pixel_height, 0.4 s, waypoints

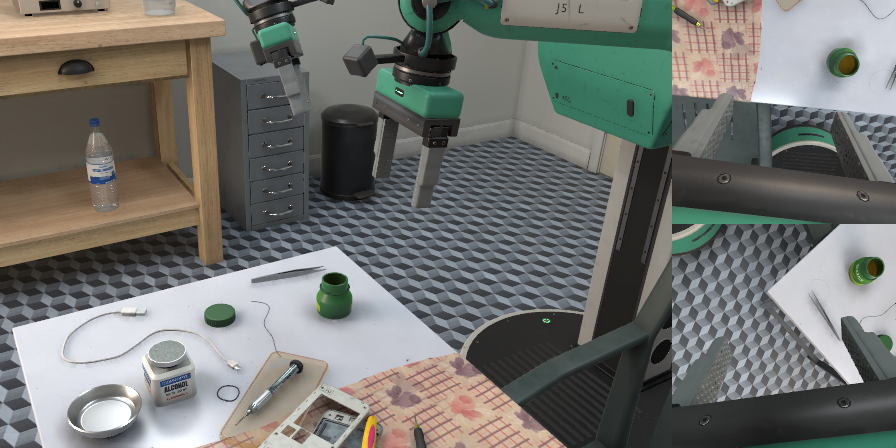R -46 332 1054, 33 91 -26, -5 -26 -96, 92. L 84 328 754, -11 99 -6, -43 0 90, 82. Camera 564, 1 45 89, 100 -2 0

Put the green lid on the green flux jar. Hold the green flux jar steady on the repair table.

R309138194489532475494 L348202197496504509491
